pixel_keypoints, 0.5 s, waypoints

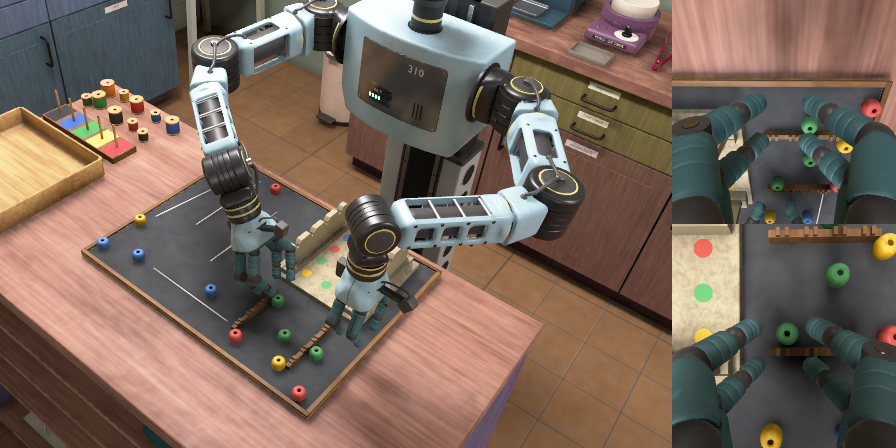R -111 101 1202, 31 86 40, -60 51 -62, 32, tips 18 -24 131, 19 24 131, -19 24 131, -19 -24 131. L 34 165 1090, -8 74 67, -61 50 -62, 26, tips 19 21 131, 19 -21 131, -19 -21 131, -19 21 131. Base. Camera 949, 8 -74 -67

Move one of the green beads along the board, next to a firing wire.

R431512481460584490438611486t500501499i500500500m500501500r500500500 L528573500511663499529636502t500501500i500500500m500500500r500500500 B500500500
